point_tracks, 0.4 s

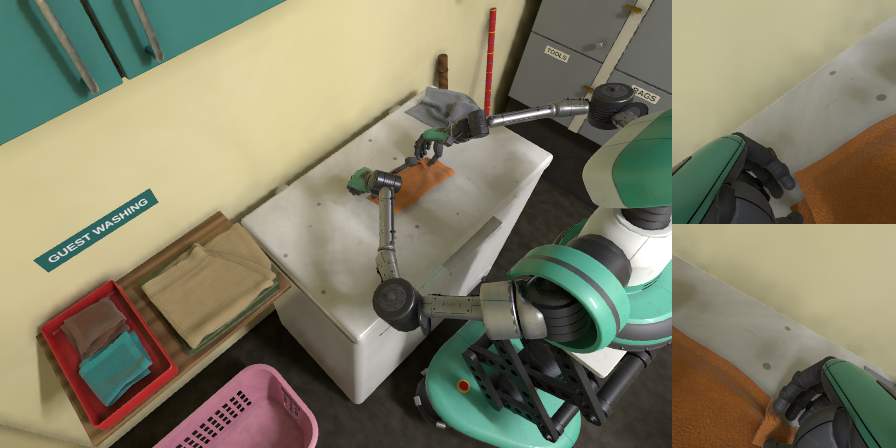R 282 -206 1364, -15 65 75, -68 -61 40, 25, tips 15 27 124, 21 66 125, 4 67 125, -13 67 122, -27 69 109. L 102 -97 1302, 13 45 88, 58 68 -44, 21, tips 15 -29 124, 21 -65 125, 4 -65 125, -13 -65 122, -27 -68 109. Base. Camera 1906, -4 -56 -83
0: (436.0, 127.3, 1.274)
1: (429.3, 162.0, 1.355)
2: (418.5, 154.2, 1.373)
3: (0.015, 0.027, 0.124)
4: (0.021, 0.066, 0.125)
5: (0.004, 0.067, 0.125)
6: (-0.013, 0.067, 0.122)
7: (-0.027, 0.069, 0.109)
10: (366.0, 168.5, 1.197)
11: (372.7, 195.3, 1.294)
12: (364.4, 186.5, 1.311)
13: (0.015, -0.029, 0.124)
14: (0.021, -0.065, 0.125)
15: (0.004, -0.065, 0.125)
16: (-0.013, -0.065, 0.122)
17: (-0.027, -0.068, 0.109)
base: (0.000, 0.000, 0.000)

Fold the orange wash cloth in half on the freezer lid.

0: (435.8, 120.3, 1.263)
1: (430.7, 156.4, 1.342)
2: (417.2, 147.1, 1.363)
3: (0.015, 0.022, 0.124)
4: (0.021, 0.071, 0.125)
5: (0.004, 0.072, 0.125)
6: (-0.013, 0.073, 0.122)
7: (-0.027, 0.074, 0.109)
10: (363.6, 163.7, 1.182)
11: (371.8, 192.6, 1.276)
12: (361.3, 181.2, 1.299)
13: (0.015, -0.023, 0.124)
14: (0.021, -0.071, 0.125)
15: (0.004, -0.070, 0.125)
16: (-0.013, -0.071, 0.122)
17: (-0.027, -0.073, 0.109)
